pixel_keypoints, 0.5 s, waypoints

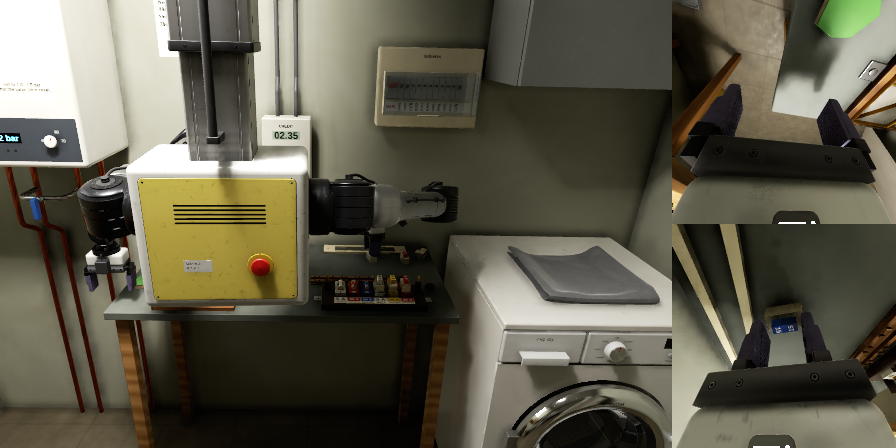R 124 82 1563, -2 93 37, 26 36 -90, 41. L -626 170 1274, -2 93 37, 100 0 6, 94. Base. Camera 698, 2 -93 -37

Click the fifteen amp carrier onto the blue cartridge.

R537490503533536496537542509 L271530500 B500500500
